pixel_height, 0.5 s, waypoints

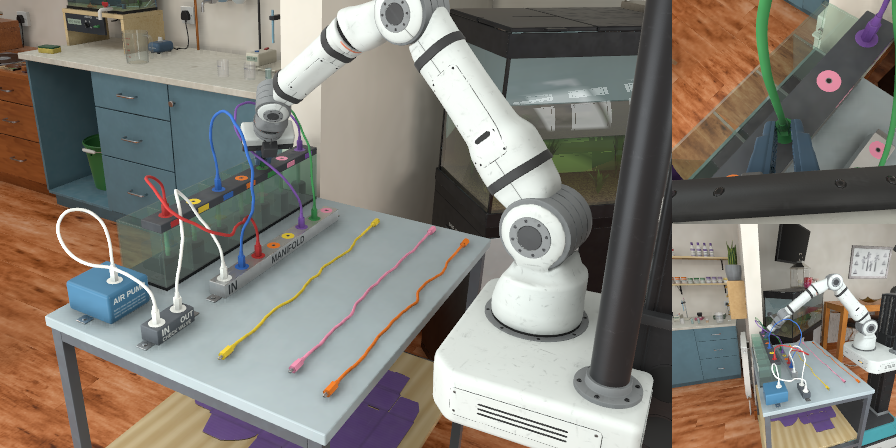R -158 503 1447, -18 76 62, 96 1 27, 14. Camera 671, 1 42 91, 100 -2 0

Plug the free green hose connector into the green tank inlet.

R262163157499499498486
